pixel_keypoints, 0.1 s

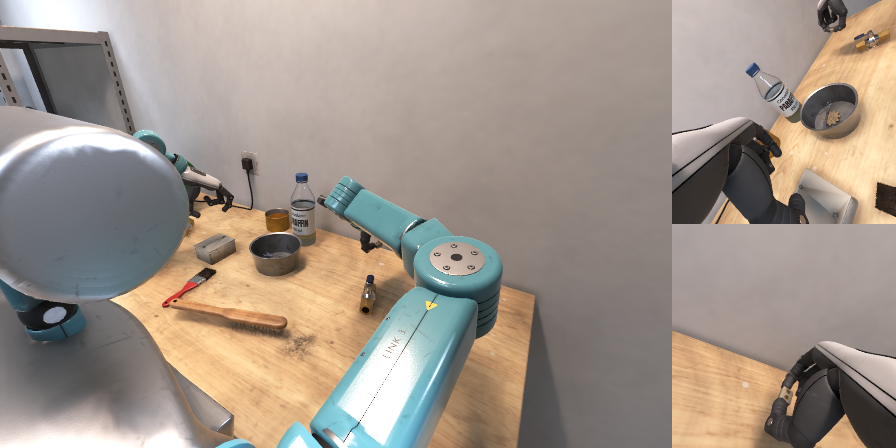R 102 58 771, 2 77 64, 82 -38 43, 6, tips 18 31 106, 18 60 108, 7 44 66. L -337 -27 857, 0 89 45, -84 24 -48, 36, tips 15 -12 112, 15 -82 113, 6 -44 74. Camera 501, 0 -89 -45

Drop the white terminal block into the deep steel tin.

R526472516521532516526526514t500501499i501496498m500500500 L367420500367487502384481498t500500499i500500499m500500499
